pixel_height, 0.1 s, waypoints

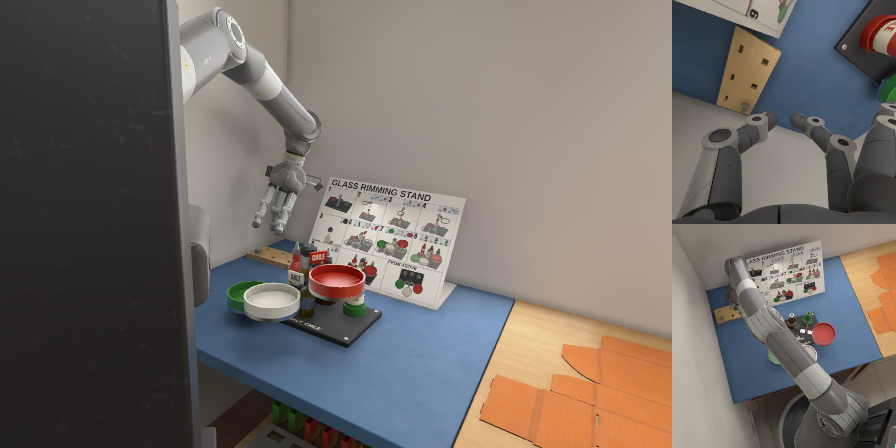R -157 350 1157, -25 97 -7, -6 -9 -99, 16, tips 0 -21 176, 30 122 159, 0 19 178, -30 124 157. Base. Camera 499, 1 29 96, 100 -5 0

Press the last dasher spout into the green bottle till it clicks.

R267222133503522505501t500500500i500503497m500500500r500500500 B501500500
